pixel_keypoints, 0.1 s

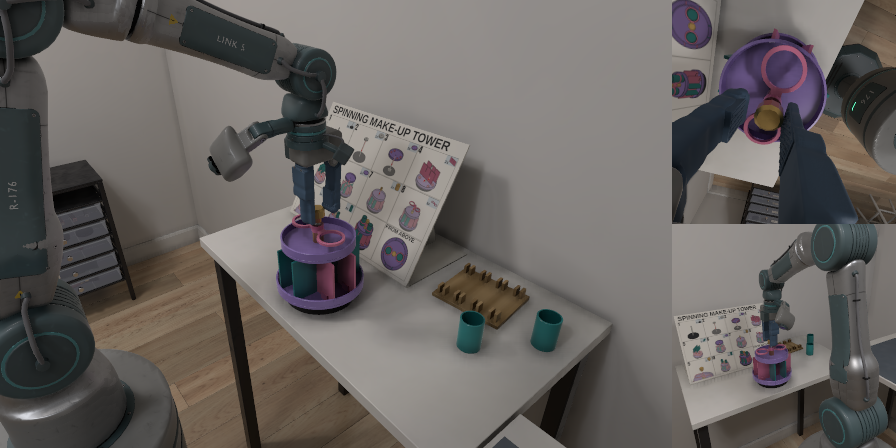R -46 -17 829, 1 87 50, -76 33 -56, 38. Base. Camera 1370, -2 -87 -49

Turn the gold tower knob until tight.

R472390500479482488471489512 B500500500
